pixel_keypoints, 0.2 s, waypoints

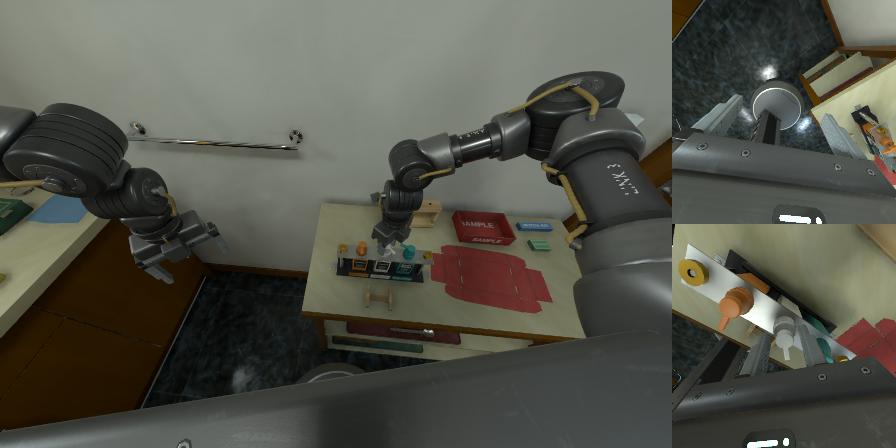R 151 67 666, 1 63 78, 75 -52 41, 40. L -304 84 492, 0 62 78, 81 -46 36, 110. Camera 1540, 0 -62 -79

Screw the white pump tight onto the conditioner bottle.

R556501528546548519551525532 L329506499
